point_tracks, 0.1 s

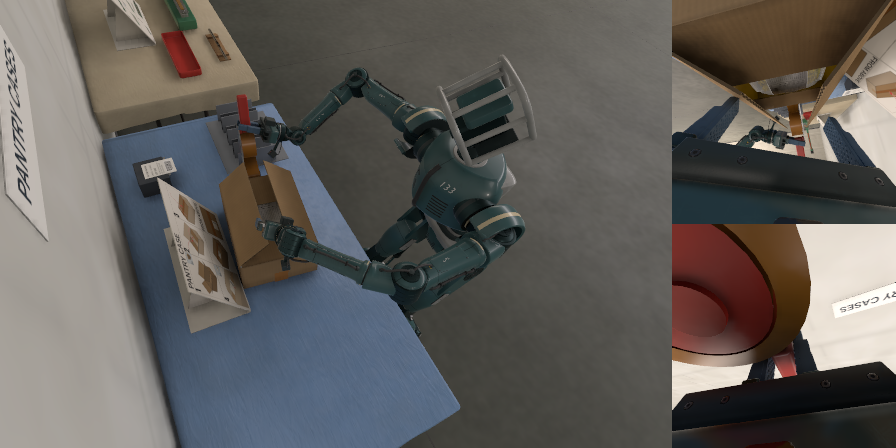R -330 -344 1380, -88 -7 -48, 34 62 -71, 22. L -177 5 1200, -32 -21 93, -91 -20 -36, 110. Base. Camera 1240, 11 -58 -81
0: (273.0, 130.5, 1.437)
1: (239.3, 121.6, 1.395)
2: (241.3, 127.0, 1.365)
10: (284.5, 234.1, 1.089)
11: (255.6, 220.4, 1.177)
12: (296.9, 229.1, 1.224)
base: (0.000, 0.000, 0.000)

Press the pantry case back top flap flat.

0: (273.0, 130.6, 1.437)
1: (239.7, 123.0, 1.387)
2: (240.7, 125.6, 1.372)
10: (281.9, 240.8, 1.105)
11: (252.9, 229.5, 1.193)
12: (294.7, 232.9, 1.238)
